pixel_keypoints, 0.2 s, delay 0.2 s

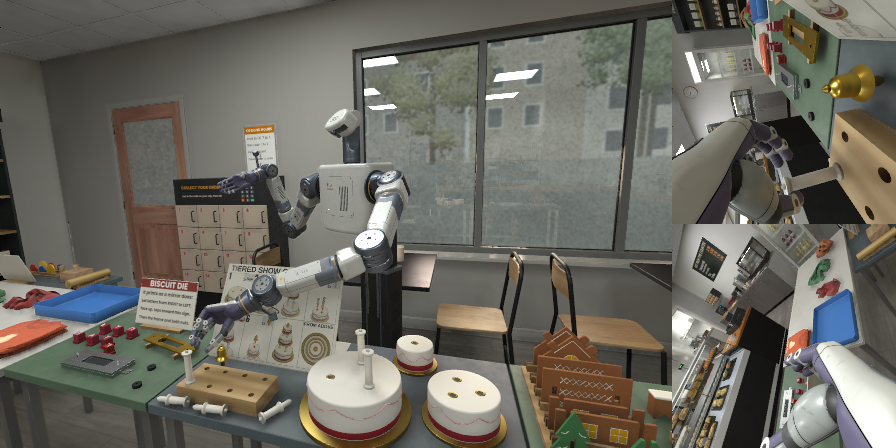R -469 -191 1548, -20 28 -94, -92 27 28, 96, tips 15 -12 123, 21 106 124, 4 106 125, -13 107 122, -28 104 102. L -361 327 940, -43 70 -57, 84 9 -53, 36, tips 15 -21 124, 23 -73 125, 6 -72 126, -10 -41 65, -21 -40 59. Base. Camera 588, -4 -99 -16

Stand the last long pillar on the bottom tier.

R407429500 L392626502372686499358676505t500500500r500500500l500500499
